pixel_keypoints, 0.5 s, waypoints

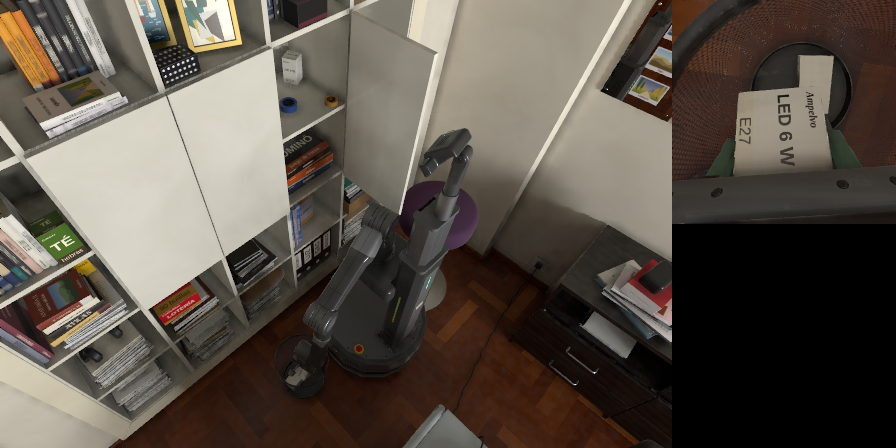R -150 703 1970, -5 65 76, -83 -45 32, 59. Camera 2237, 2 -61 -79

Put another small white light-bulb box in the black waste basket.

R468707521474727521463715519
